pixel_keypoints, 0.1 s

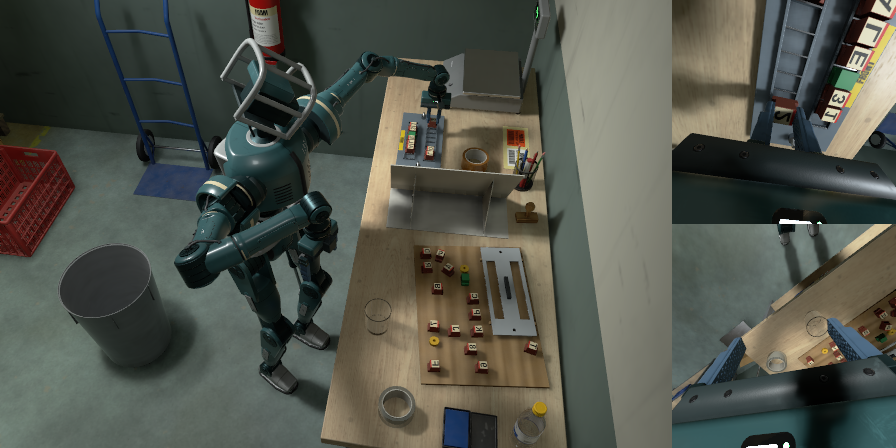R -42 97 1513, 3 65 76, 55 -65 53, 110. L 383 -411 2282, 1 65 76, -99 -12 12, 25. Base. Camera 1560, -3 -65 -76

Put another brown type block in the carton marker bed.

R481510500 L599313507593350507597350508
